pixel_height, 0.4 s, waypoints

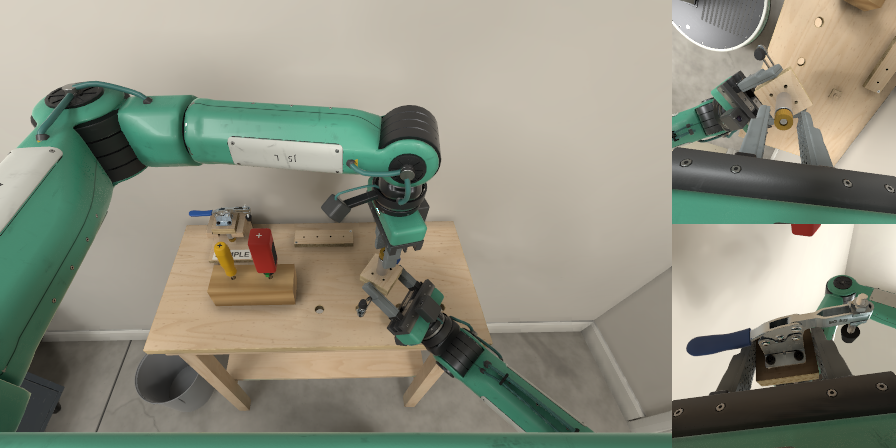R 78 519 310, -71 -51 49, -56 -1 -83, 56. L 80 442 309, -1 100 0, -23 0 97, 29. Base. Head 0 50. Camera 731, 0 77 64, 100 0 0

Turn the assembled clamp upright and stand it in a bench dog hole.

R378274212500500500490 L385250290501399500500 B500500500
